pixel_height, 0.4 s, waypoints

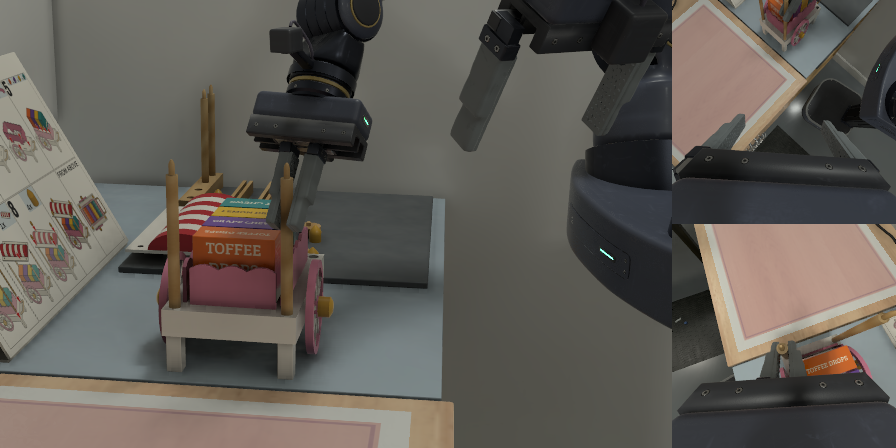R -42 274 983, -21 82 -53, -93 0 37, 11. L 141 129 718, -25 88 40, 85 0 53, 110. Base. Camera 444, 1 28 96, 100 -2 0

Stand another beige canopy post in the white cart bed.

R285218167500500500489 L536120315500500500500 B500500501
